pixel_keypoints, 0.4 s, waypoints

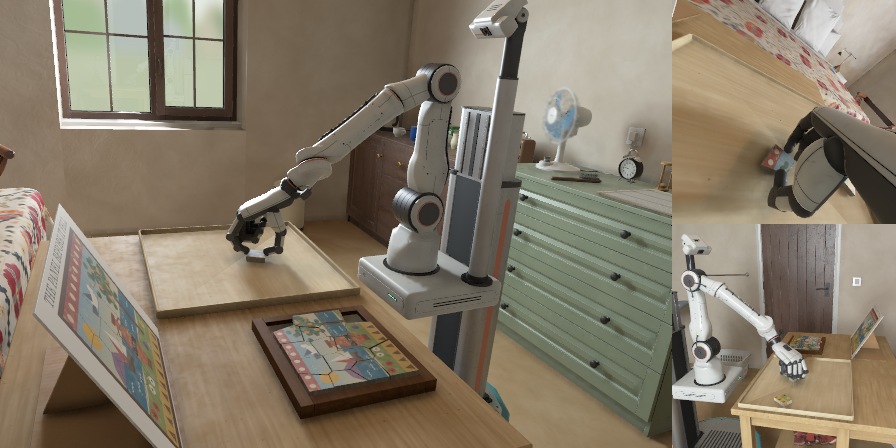R -215 84 1426, -10 95 29, -99 -8 -7, 19, tips 24 37 154, 24 93 155, 9 62 105, -14 57 93, -30 55 84. Base. Camera 529, 7 -95 -30

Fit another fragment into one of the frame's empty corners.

R422475498424540498415539498t500505499i501496499m500500493r500501495l501501496 B500500500
